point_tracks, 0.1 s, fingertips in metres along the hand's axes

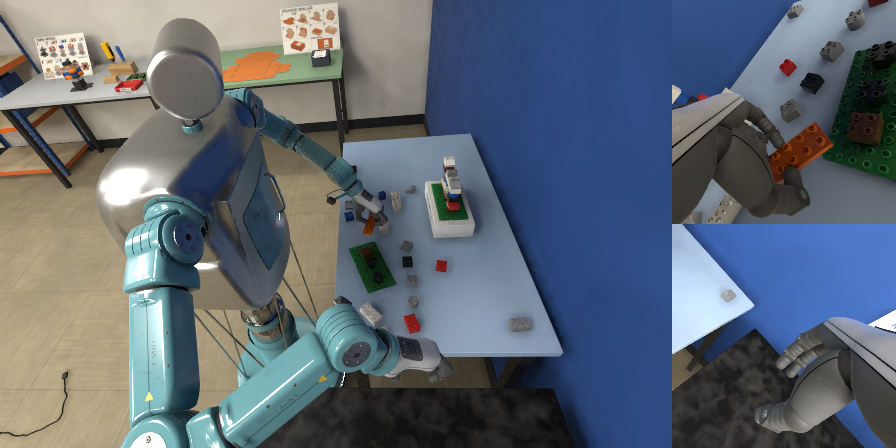R 137 265 620, 11 71 70, 99 -15 -1, 48, tips 15 15 125, 21 78 125, 4 78 125. L 122 1 1196, 11 70 71, -93 -18 32, 16, tips 18 -25 107, 18 -66 108, 6 -44 64. Base. Camera 926, -11 -70 -70
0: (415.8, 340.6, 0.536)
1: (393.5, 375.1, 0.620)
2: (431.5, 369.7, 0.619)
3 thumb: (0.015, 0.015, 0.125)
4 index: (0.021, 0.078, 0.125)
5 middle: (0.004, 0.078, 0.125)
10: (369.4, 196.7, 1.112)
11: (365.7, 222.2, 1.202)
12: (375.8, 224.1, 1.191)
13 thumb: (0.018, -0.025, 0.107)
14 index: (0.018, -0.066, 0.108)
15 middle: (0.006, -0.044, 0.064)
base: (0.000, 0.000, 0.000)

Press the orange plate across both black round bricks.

0: (415.9, 340.8, 0.535)
1: (393.5, 375.3, 0.620)
2: (431.7, 369.9, 0.619)
4 index: (0.021, 0.078, 0.126)
5 middle: (0.004, 0.079, 0.125)
10: (370.1, 210.0, 1.069)
11: (368.2, 236.4, 1.155)
12: (374.5, 236.5, 1.152)
13 thumb: (0.019, -0.039, 0.101)
14 index: (0.020, -0.052, 0.101)
